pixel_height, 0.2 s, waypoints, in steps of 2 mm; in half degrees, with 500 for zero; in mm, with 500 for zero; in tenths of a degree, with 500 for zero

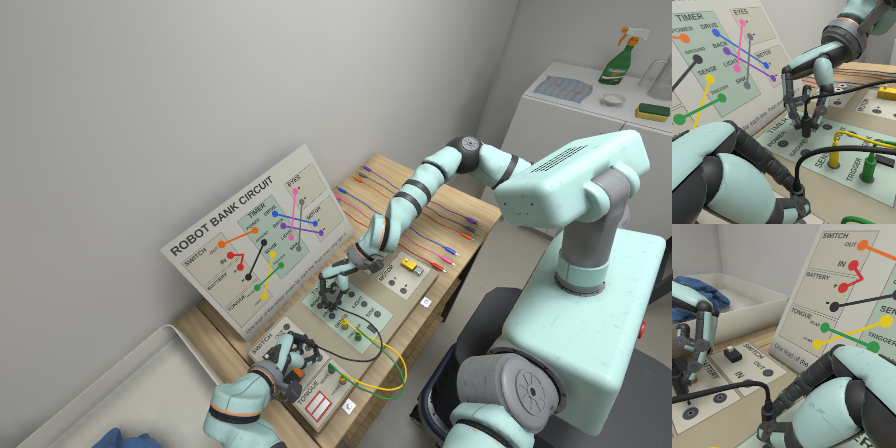R -70 641 297, -16 74 -66, -97 -1 24, 2, tips 13 28 104, 14 48 106, 6 38 55. L -102 639 196, 62 77 15, 24 0 -97, 2, tips 13 -28 104, 14 -47 105, 6 -38 53. Base. Camera 1568, -7 77 64, 100 9 0

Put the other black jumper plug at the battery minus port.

R329305459498500501498t500506498i501494498m500500500 L313351460500499500498t501489496i502512496m500501500 B500500500
